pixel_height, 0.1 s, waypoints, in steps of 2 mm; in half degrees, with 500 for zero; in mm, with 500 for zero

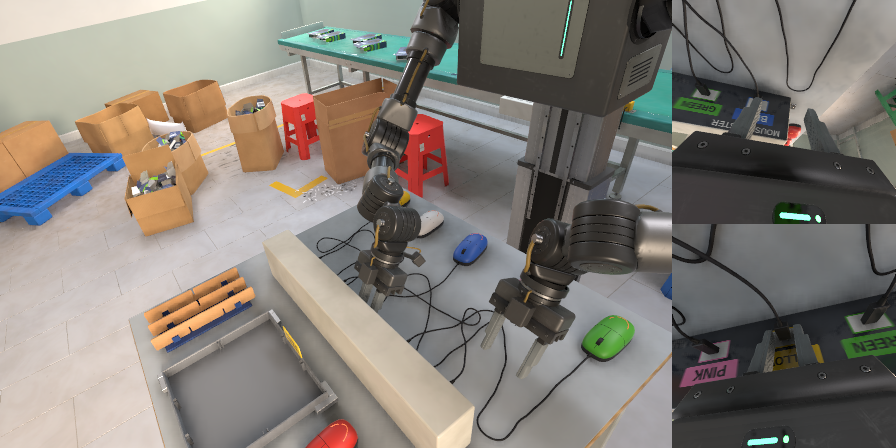R -25 665 586, -39 88 -26, 56 0 -83, 27. L 203 604 401, -40 88 -26, 55 0 -83, 60. Camera 1502, -8 59 81, 99 14 0

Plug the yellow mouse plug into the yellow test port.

R368303425500500500500 L505355450500499500500
